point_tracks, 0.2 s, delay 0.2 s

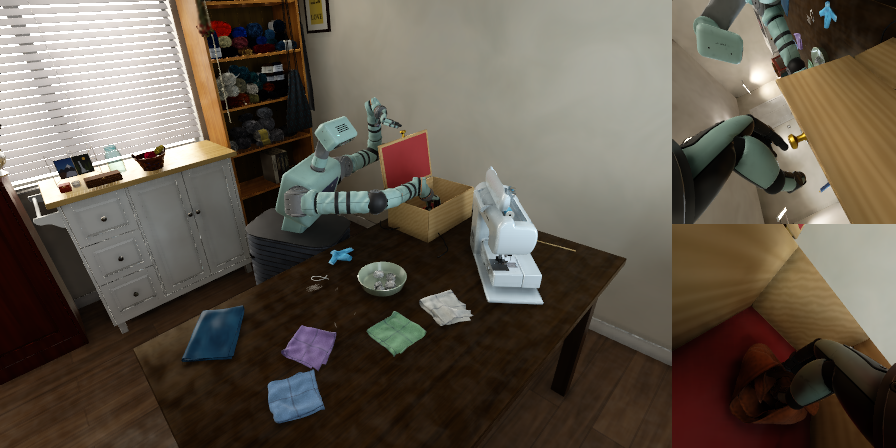R 455 -55 1737, 15 85 50, 81 -39 43, 6, tips 11 31 103, 17 49 104, 4 51 105. L 290 -459 1732, 85 47 -25, 43 -35 83, 22, tips 13 -15 104, 13 -63 105, 5 -37 62. Base. Camera 845, -8 -88 -47
0: (431.6, 188.2, 1.677)
1: (430.1, 212.3, 1.731)
2: (434.0, 210.2, 1.743)
3: (0.011, 0.031, 0.103)
4: (0.017, 0.049, 0.104)
5: (0.004, 0.051, 0.105)
10: (374.5, 114.9, 1.762)
11: (398.2, 124.4, 1.750)
12: (395.6, 125.6, 1.715)
13: (0.013, -0.015, 0.104)
14: (0.013, -0.063, 0.105)
15: (0.005, -0.037, 0.062)
base: (0.000, 0.000, 0.000)

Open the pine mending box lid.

0: (432.6, 188.1, 1.684)
1: (431.5, 211.9, 1.739)
2: (434.4, 210.3, 1.748)
3: (0.014, 0.044, 0.098)
4: (0.017, 0.042, 0.102)
5: (0.004, 0.045, 0.103)
10: (374.5, 114.9, 1.762)
11: (398.3, 124.4, 1.750)
12: (395.6, 125.6, 1.715)
